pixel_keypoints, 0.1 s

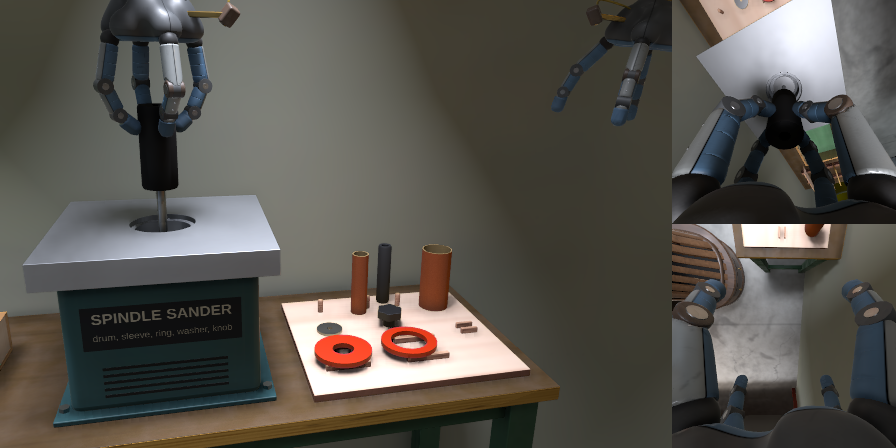R 492 -188 969, -13 95 29, 51 -19 84, 195, tips 0 -110 179, 109 0 179, 0 109 179, -109 0 179. L -251 -145 805, -3 96 29, 58 25 -78, 43, tips 0 30 179, 29 0 178, 0 -32 179, -33 0 178. Base. Camera 475, 2 -96 -29

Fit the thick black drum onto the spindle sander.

R806224500781337500791331500t500500500m500500500 L320254514331388521320380506t500474486i467500480m500538476r536499479 B500500500
